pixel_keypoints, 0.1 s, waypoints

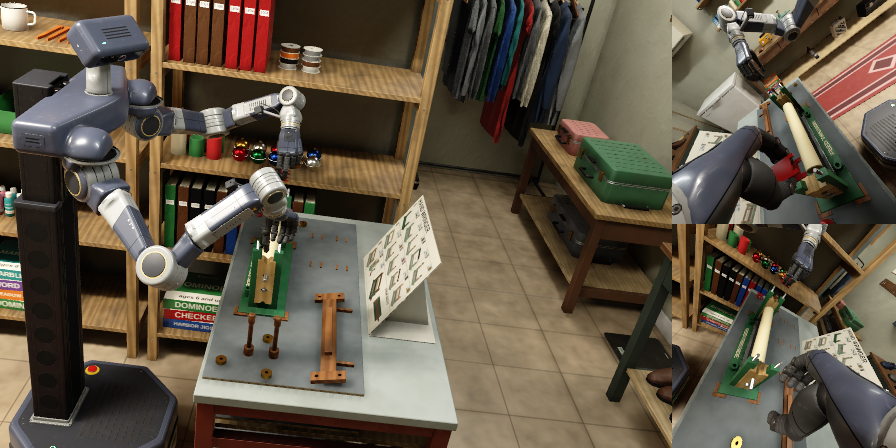R -165 46 1677, -16 87 46, 30 -40 86, 42, tips 15 18 124, 21 75 125, 3 76 125, -12 76 122, -27 78 109. L -170 -158 2058, -14 88 46, -9 -47 88, 14, tips 15 -31 123, 24 -61 125, 6 -60 125, -10 -42 56, -22 -42 51. Base. Camera 1114, 14 -88 -46

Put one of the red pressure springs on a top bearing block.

R439463500431533502438519498t500501500i500499500m500500500l499500501 L449376503445427500445431506t502484494i499508497m500508496r500500500l500500500 B500500501
